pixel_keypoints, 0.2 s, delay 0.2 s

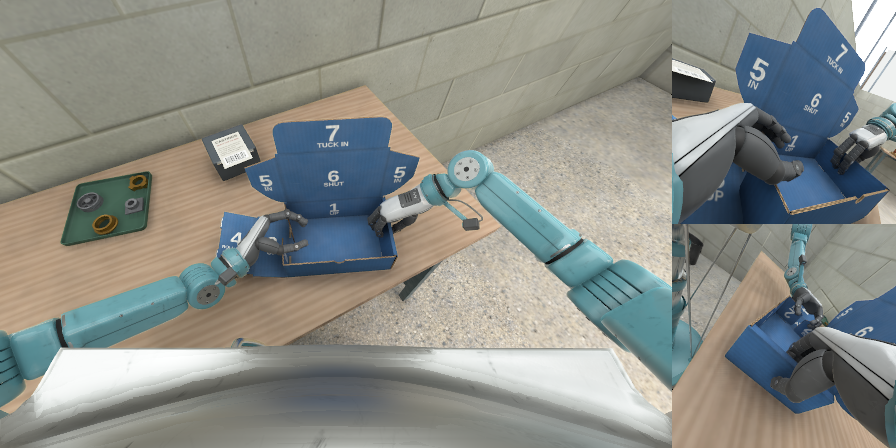R 119 17 627, -13 51 85, -99 1 -16, 8, tips 16 37 123, 22 60 124, 5 61 124. L -76 20 592, 95 3 31, 9 93 -36, 34, tips 18 -24 124, 21 -72 125, 6 -73 125. Base. Head 0 60. Camera 595, 0 -50 -87

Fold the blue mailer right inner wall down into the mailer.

R575465510553509503545508501t503526489i498482493m500491497 L410515514466534509465498514t497501500i500500500m498501500 B500500500 E499500
